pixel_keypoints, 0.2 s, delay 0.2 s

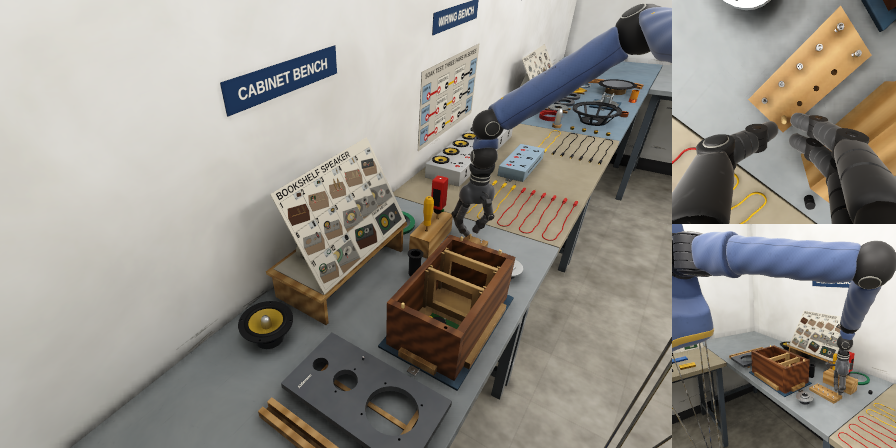R 456 13 1427, 2 83 55, -100 7 -6, 15, tips 0 -19 177, 15 18 178, -15 18 178. Base. Camera 890, -6 -83 -56

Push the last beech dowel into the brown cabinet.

R637466507639510507626511507t500500500i500501500m500500500 B500500500
